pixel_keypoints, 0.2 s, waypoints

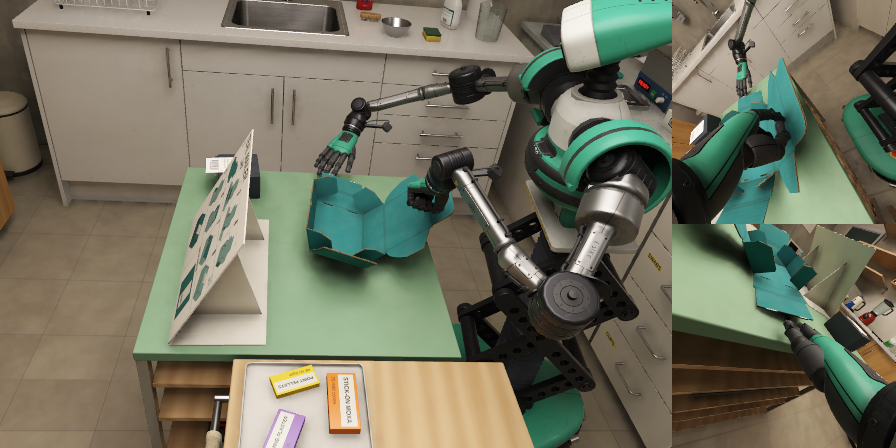R 13 -148 1725, -19 90 39, -40 29 -87, 29, tips 55 104 74, 27 143 97, 4 153 102, -18 145 97, -40 123 85. L 209 -5 1261, -8 85 52, 14 52 -84, 0, tips 33 -78 94, 29 -110 121, 5 -41 64, -10 -37 59, -22 -37 54. Base. Camera 1683, 9 -80 -60

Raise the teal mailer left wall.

R510378492504433488499437493t500500500i500500500m500500500r500500500l500500500 L600425500592499500589492500t500500500i501500500m500500500r500500500l500500500 B500500500
